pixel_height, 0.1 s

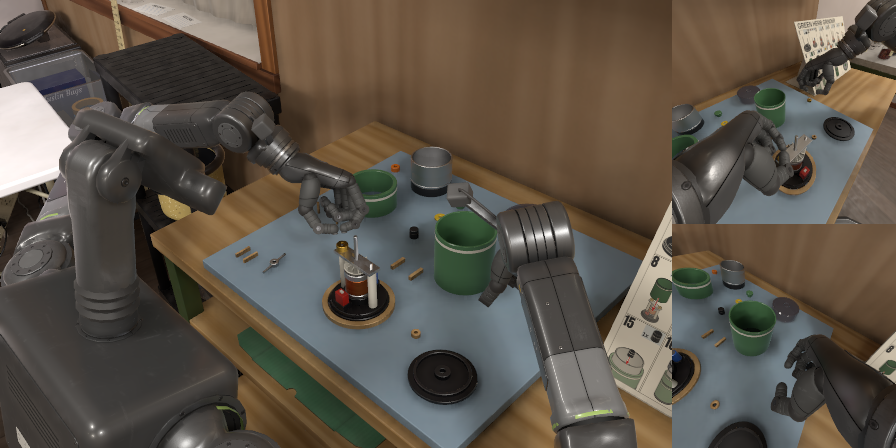R 183 643 710, -29 94 16, 62 6 79, 13, tips 17 27 106, 18 67 108, 6 44 74, -10 40 66, -21 39 59. L -29 609 806, 16 81 -56, -97 2 -25, 0, tips 18 -38 106, 19 -54 107, 6 -43 74, -10 -40 66, -21 -39 60. Base. Camera 745, -4 59 81, 100 6 0

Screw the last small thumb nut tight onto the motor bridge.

R527306082490508485499t500500500i500499500m500500500r500500499l500500500 L341236137486498497501t500500501i499497501m500500501r500500501l500500500 B500500500
